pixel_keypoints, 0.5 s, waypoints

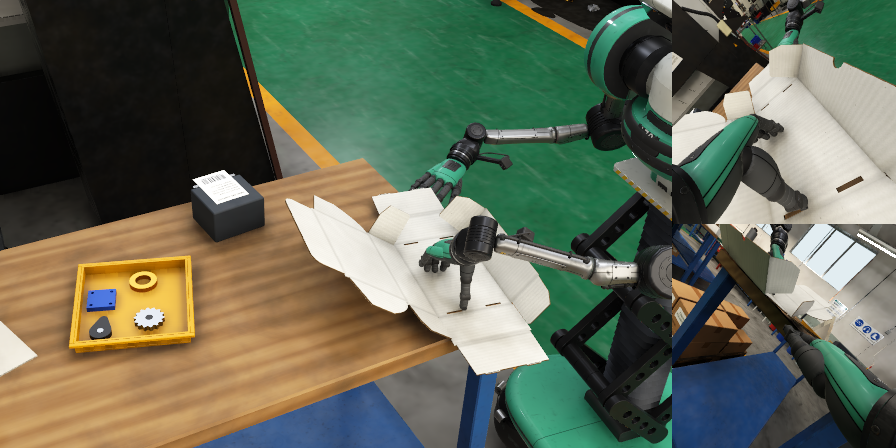R 235 -22 2112, -35 92 17, -41 1 -91, 27, tips 56 103 74, 26 141 100, 4 150 106, -17 144 98, -39 122 86. L 227 119 1766, -5 80 59, 29 58 -76, 96, tips 15 12 122, 21 -105 124, 4 -106 125, -13 -107 121, -28 -103 103. Base. Camera 1973, 2 -82 -57

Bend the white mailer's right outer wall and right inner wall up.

R605388489592462488591464487i500502498m500503496r499501499 L621524506624623506604573504t500495501i500499499m501503502r500500500l500499500 B500500500
